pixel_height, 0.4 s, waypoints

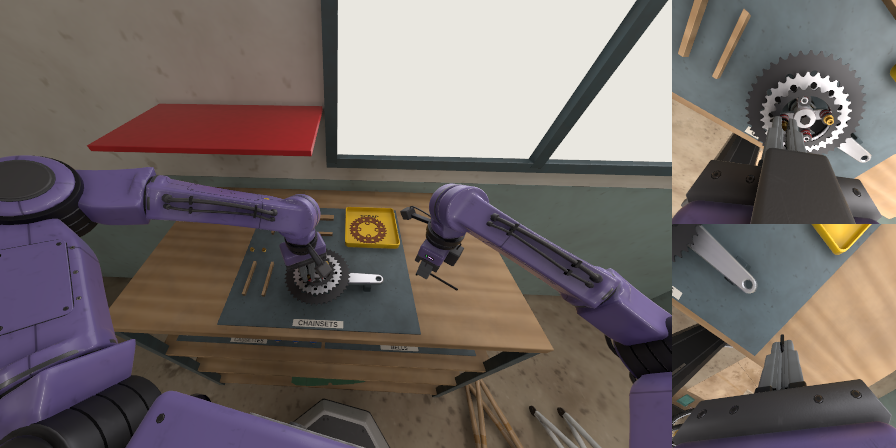R 217 475 301, 0 100 0, 64 0 77, 4. L -75 509 313, 0 100 0, 91 0 41, 9. Base. Head 13 46. Camera 598, 0 72 70, 100 0 0

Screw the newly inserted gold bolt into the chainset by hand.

R423270123500501500496 L306273089500625500492 B500500500 E496501
